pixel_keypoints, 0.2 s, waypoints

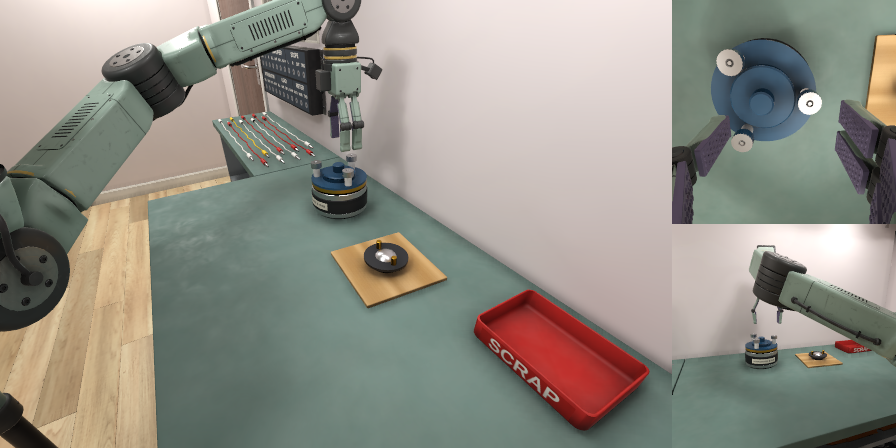R 14 -186 698, 4 85 53, 34 49 -80, 85. Base. Camera 403, -4 -84 -54

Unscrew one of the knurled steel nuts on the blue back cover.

R508277533499356527521374535 B500500500
